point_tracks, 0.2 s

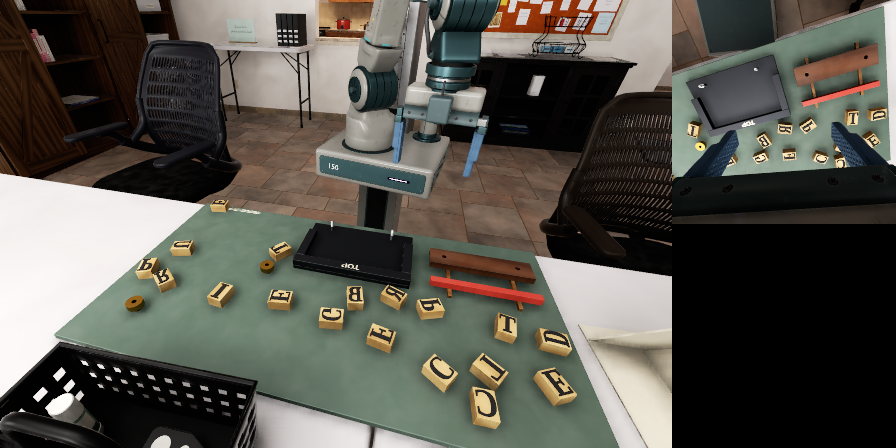R 166 -108 525, -1 82 57, 90 25 -34, 110. Base. Camera 476, 1 -82 -57
0: (445.7, 86.1, 0.456)
1: (394.0, 154.1, 0.547)
2: (469.9, 167.8, 0.503)
base: (0.000, 0.000, 0.000)

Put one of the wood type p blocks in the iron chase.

0: (445.5, 86.1, 0.456)
1: (393.9, 154.1, 0.547)
2: (469.8, 167.8, 0.503)
base: (0.008, 0.000, 0.027)
